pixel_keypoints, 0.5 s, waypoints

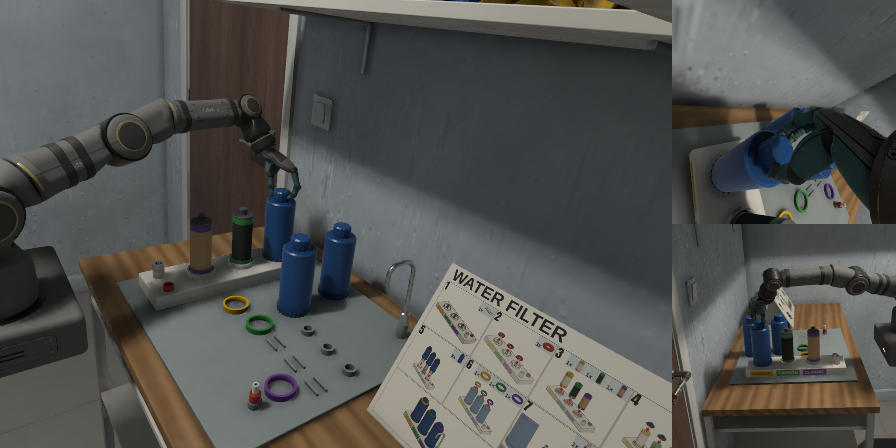R -134 -77 1134, -12 92 38, 95 22 -22, 32, tips 5 16 104, 22 60 105, 4 61 105. Base. Camera 608, 12 -91 -39

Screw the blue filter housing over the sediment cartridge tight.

R449383500438451499451455501t500501500i500500500m500500500 B500501500
